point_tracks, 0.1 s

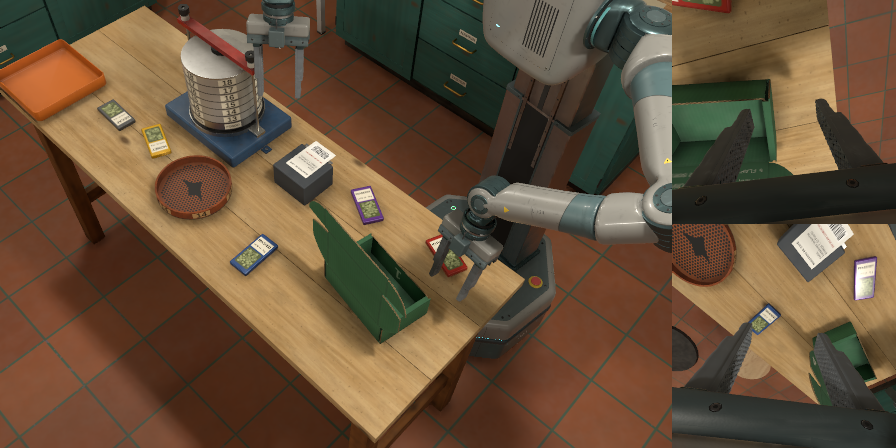R -127 -300 1514, -4 77 63, 100 7 -1, 72. L 249 129 1489, -20 70 68, 65 62 -44, 72. Base. Camera 1420, 2 -59 -80
0: (277.7, 38.8, 1.438)
1: (258.0, 88.0, 1.515)
2: (298.8, 90.6, 1.513)
10: (465.8, 244.6, 1.407)
11: (462.9, 295.2, 1.469)
12: (432.8, 268.0, 1.509)
base: (0.000, 0.000, 0.000)

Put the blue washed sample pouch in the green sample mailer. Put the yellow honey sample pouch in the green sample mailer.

0: (277.4, 38.8, 1.438)
1: (257.7, 88.1, 1.515)
2: (298.5, 90.6, 1.514)
10: (465.6, 244.7, 1.407)
11: (462.8, 295.3, 1.469)
12: (432.6, 268.1, 1.510)
base: (0.011, -0.057, 0.016)
